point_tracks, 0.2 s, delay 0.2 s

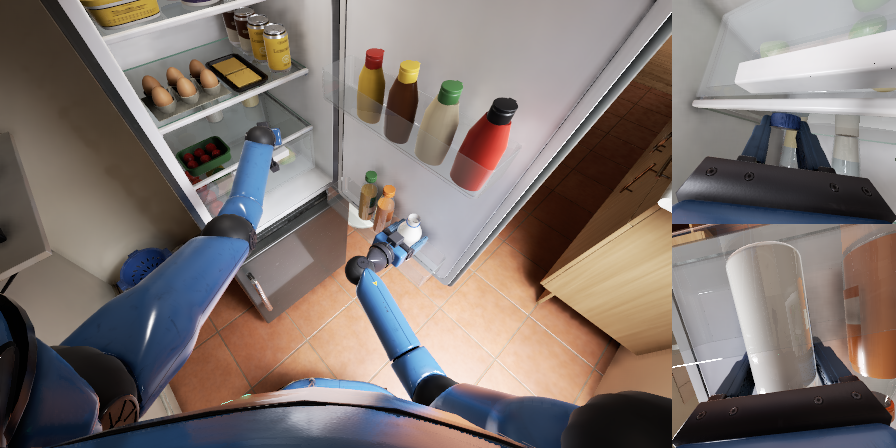R 223 25 836, 73 -41 54, -66 -62 43, 72. L -229 -296 956, -13 -34 93, -99 13 -9, 36. Camera 801, 0 -57 -82
0: (384.9, 250.4, 0.771)
1: (423.4, 241.5, 0.816)
2: (399.1, 221.8, 0.855)
10: (263.4, 137.4, 0.845)
11: (258.5, 136.0, 0.954)
12: (275.5, 134.2, 0.959)

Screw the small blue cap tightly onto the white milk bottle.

0: (385.4, 249.0, 0.764)
1: (422.7, 238.9, 0.812)
2: (400.9, 221.3, 0.847)
10: (263.0, 137.0, 0.840)
11: (263.6, 135.1, 0.951)
12: (269.9, 134.4, 0.953)
